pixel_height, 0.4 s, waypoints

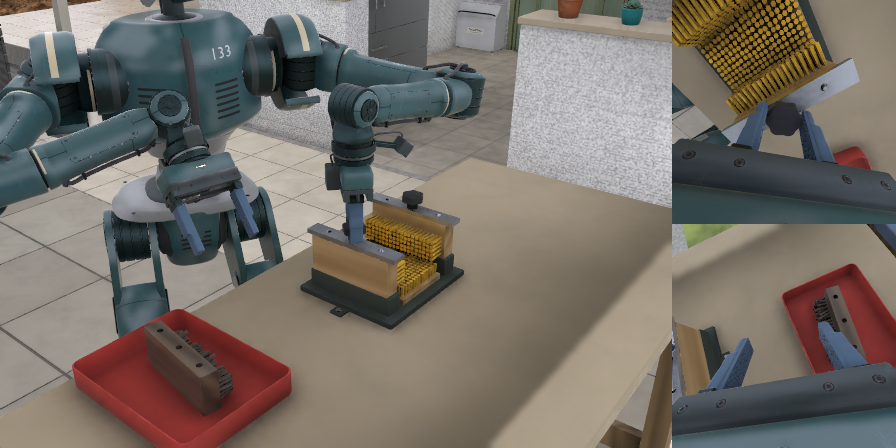R -169 484 947, 42 73 -54, -79 0 -61, 80. L 24 532 1064, 1 100 0, 10 0 -99, 38. Base. Camera 674, -1 44 90, 100 1 0

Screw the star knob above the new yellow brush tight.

R224236190 L353228143500509500488 B500500500
